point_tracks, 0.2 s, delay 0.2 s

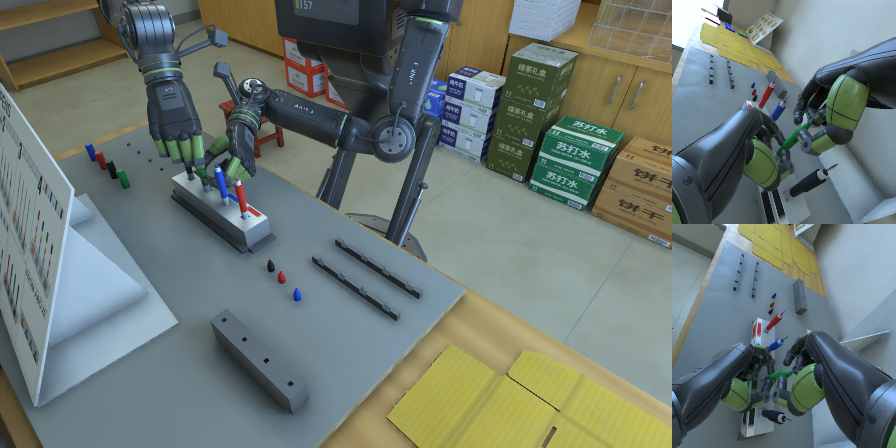R -239 -107 772, 2 71 71, 36 65 -66, 8, tips 18 31 106, 18 63 108, 6 44 74, -10 40 66, -21 39 59. L -242 -76 798, -69 70 -17, -64 -49 59, 0, tips 18 -36 107, 19 -56 108, 6 -46 61, -10 -44 55, -22 -42 50. Base. Camera 1361, -3 -75 -66
0: (178.7, 98.7, 0.687)
1: (195.7, 156.9, 0.781)
2: (198.2, 165.9, 0.762)
3: (0.018, 0.031, 0.106)
4: (0.018, 0.063, 0.108)
5: (0.006, 0.044, 0.074)
6: (-0.010, 0.040, 0.066)
7: (-0.021, 0.039, 0.059)
10: (248.8, 136.3, 0.819)
11: (197.6, 178.4, 0.804)
12: (202.8, 183.4, 0.792)
13: (0.018, -0.036, 0.107)
14: (0.019, -0.056, 0.108)
15: (0.006, -0.046, 0.061)
16: (-0.010, -0.044, 0.055)
17: (-0.022, -0.042, 0.050)
base: (0.000, 0.000, 0.000)

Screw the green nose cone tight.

0: (178.8, 98.9, 0.685)
1: (191.2, 159.7, 0.774)
2: (203.7, 164.0, 0.765)
4: (0.018, 0.064, 0.108)
7: (-0.021, 0.040, 0.059)
10: (248.5, 136.4, 0.820)
11: (197.5, 178.6, 0.805)
12: (202.6, 183.4, 0.793)
13: (0.022, -0.062, 0.088)
14: (0.026, -0.031, 0.086)
15: (0.006, -0.045, 0.062)
16: (-0.010, -0.043, 0.056)
